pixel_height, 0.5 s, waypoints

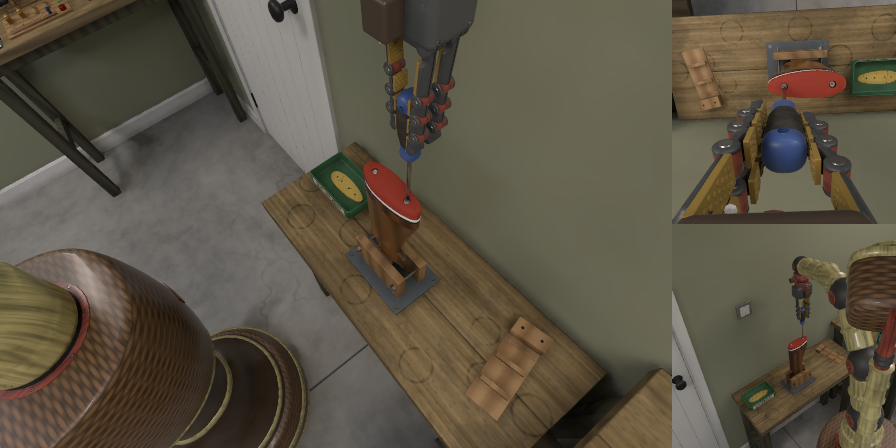R 45 319 318, 1 100 0, -58 1 82, 30. Base. Camera 813, -12 86 51, 99 13 0

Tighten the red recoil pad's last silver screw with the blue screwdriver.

R409121497500371500470 B500500500
